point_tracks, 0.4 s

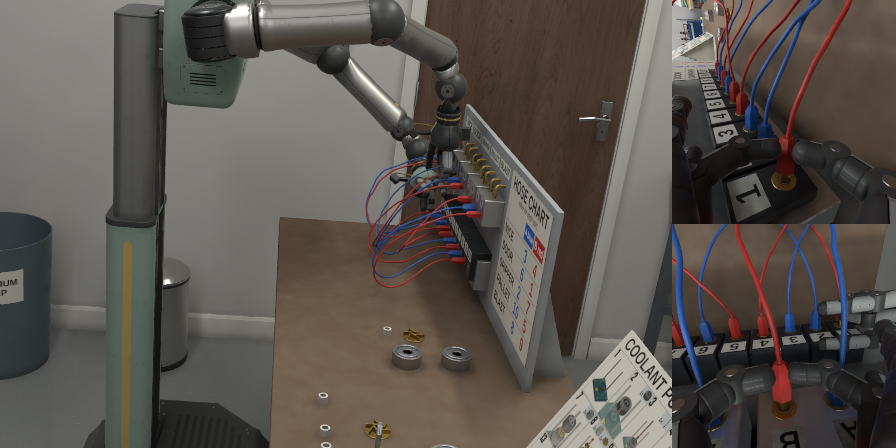R 264 -117 2158, -3 89 45, -5 -46 89, 7, tips 0 -15 127, 23 78 145, 0 10 130, -23 77 145. L 248 -30 2296, 6 76 -65, -10 65 75, 7, tips 0 15 128, 23 -80 145, 0 -9 130, -23 -78 145. Base. Camera 818, 9 -94 -34
0: (445.7, 130.9, 2.104)
1: (442.1, 178.4, 2.146)
2: (440.4, 173.9, 2.171)
3: (0.000, -0.015, 0.127)
4: (0.023, 0.078, 0.145)
5: (0.000, 0.010, 0.130)
6: (-0.023, 0.077, 0.145)
10: (423.0, 179.0, 2.374)
11: (427.7, 215.1, 2.306)
12: (429.5, 208.4, 2.286)
13: (0.000, 0.015, 0.128)
14: (0.023, -0.080, 0.145)
15: (0.000, -0.009, 0.130)
16: (-0.023, -0.078, 0.145)
base: (0.000, 0.000, 0.000)

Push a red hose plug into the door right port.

0: (448.7, 130.0, 2.105)
1: (445.9, 176.8, 2.151)
2: (444.3, 173.6, 2.169)
3: (0.000, -0.001, 0.119)
5: (0.000, -0.014, 0.110)
10: (425.1, 178.0, 2.379)
11: (430.9, 213.2, 2.309)
12: (432.3, 208.2, 2.294)
13: (0.000, 0.000, 0.118)
15: (0.000, 0.014, 0.112)
base: (0.000, 0.000, -0.001)
